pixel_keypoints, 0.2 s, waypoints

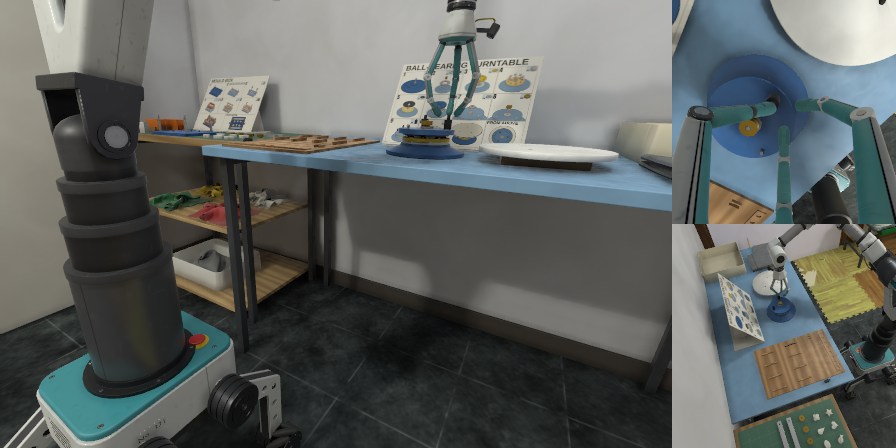R 270 -270 763, -1 94 35, -43 31 -85, 29, tips 0 -18 198, 20 11 200, -19 11 200. Base. Camera 879, 2 -94 -33

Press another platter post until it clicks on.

R618255504612339505608338497t500491504i500500500m500500500 B500500500
